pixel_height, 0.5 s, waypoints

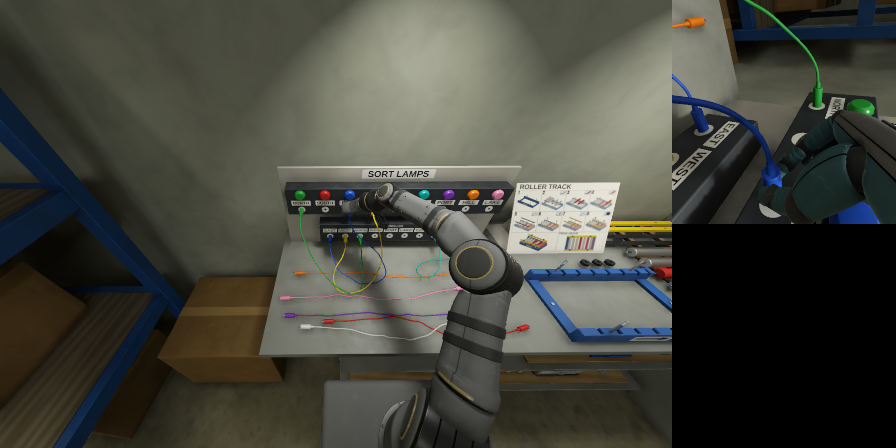R 49 511 638, 0 75 66, -100 0 0, 2, tips 13 29 104, 14 50 104, 6 38 52. Base. Head 0 42. Camera 741, 0 66 75, 100 0 0

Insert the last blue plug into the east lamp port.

R349210229500504500498t504531484i505471483m500500500 B500500500
